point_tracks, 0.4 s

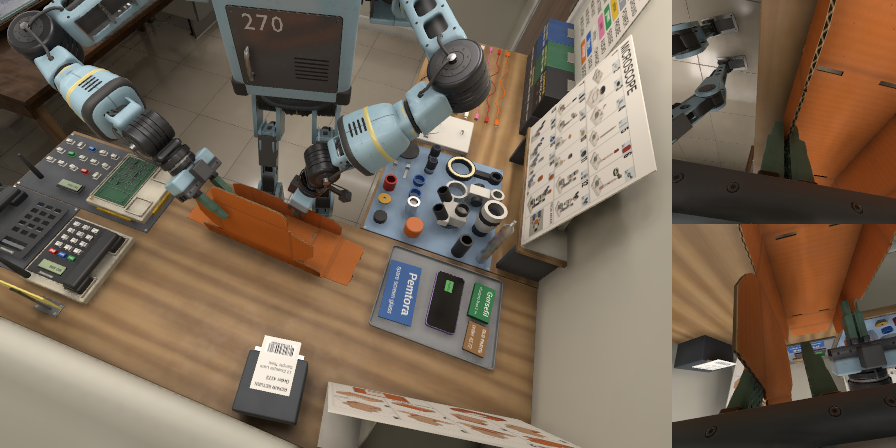R -240 -40 785, 59 65 47, 39 -74 54, 38. L -99 -36 925, -33 43 84, -39 75 -54, 3. Base. Camera 1612, 7 -53 -85
0: (184.0, 165.5, 0.729)
1: (219.5, 214.5, 0.770)
2: (234.0, 195.9, 0.801)
10: (309.7, 185.5, 0.824)
11: (295.2, 212.4, 0.919)
12: (299.1, 206.1, 0.931)
base: (0.000, 0.000, 0.000)

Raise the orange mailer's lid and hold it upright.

0: (181.2, 172.1, 0.727)
1: (222.5, 213.6, 0.780)
2: (227.5, 206.9, 0.791)
10: (309.7, 185.5, 0.824)
11: (294.8, 212.9, 0.918)
12: (299.2, 205.8, 0.931)
